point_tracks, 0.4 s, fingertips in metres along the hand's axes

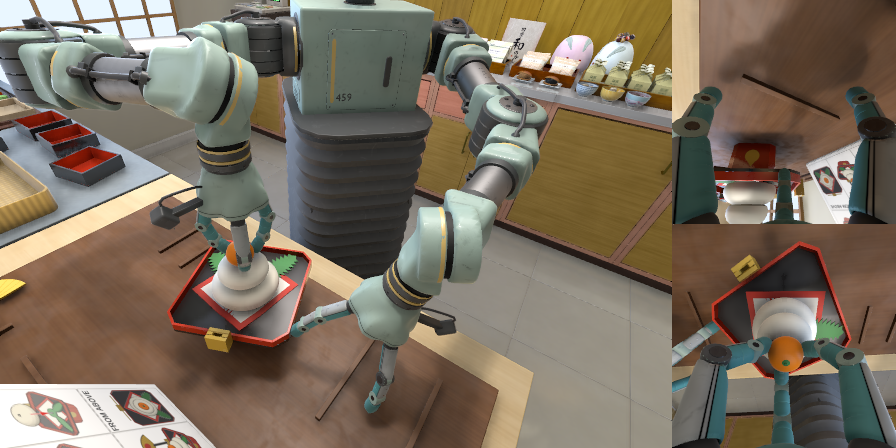R -141 42 496, -6 78 63, -35 -60 72, 32, tips 0 -24 145, 19 19 145, -21 8 144. L 20 184 498, -41 68 60, 36 73 -58, 142, tips 0 82 147, 71 -41 147, -71 -40 147. Base. Camera 515, 5 -77 -63
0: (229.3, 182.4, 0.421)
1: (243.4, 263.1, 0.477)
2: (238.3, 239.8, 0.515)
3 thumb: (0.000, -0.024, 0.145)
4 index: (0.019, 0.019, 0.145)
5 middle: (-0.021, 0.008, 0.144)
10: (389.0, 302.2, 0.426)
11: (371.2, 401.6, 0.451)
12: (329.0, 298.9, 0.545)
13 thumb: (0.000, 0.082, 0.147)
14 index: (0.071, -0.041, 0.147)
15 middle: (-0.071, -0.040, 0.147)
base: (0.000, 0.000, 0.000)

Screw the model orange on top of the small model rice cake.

0: (231.5, 185.7, 0.425)
1: (246.3, 261.6, 0.487)
2: (240.3, 245.3, 0.513)
3 thumb: (-0.002, 0.007, 0.127)
4 index: (-0.005, -0.025, 0.117)
5 middle: (0.022, 0.010, 0.120)
10: (385.8, 301.4, 0.426)
11: (367.9, 400.8, 0.451)
12: (326.0, 298.1, 0.544)
15 middle: (-0.089, -0.047, 0.137)
